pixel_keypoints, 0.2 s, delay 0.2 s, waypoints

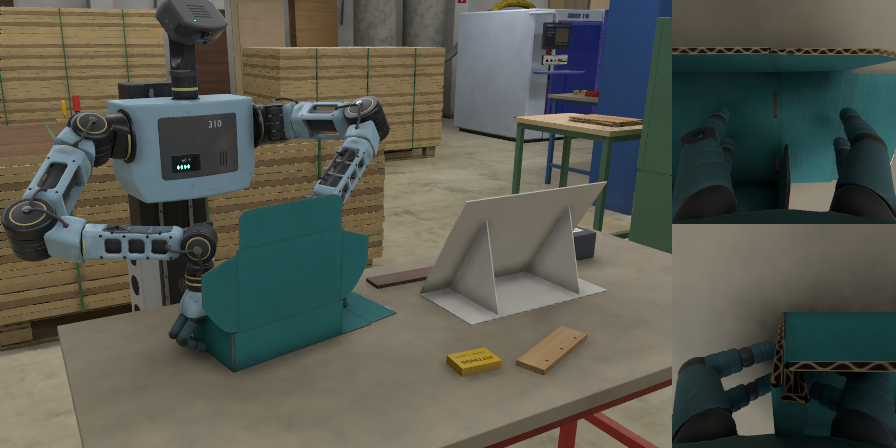R -259 249 1246, -1 96 26, 79 -16 60, 10, tips 19 -13 109, 19 13 109, -19 13 109, -19 -13 109. L -45 181 1380, -4 93 36, 80 -19 57, 112, tips 19 66 131, 19 -65 132, -19 -66 131, -19 66 131. Base. Camera 1388, 0 -96 -28

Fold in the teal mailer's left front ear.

R366612502363698504373694499t500500500i500497499m500496498r500499501 L491534528513598523467619524t500500500i500500500m500500499r500500500 B500500500
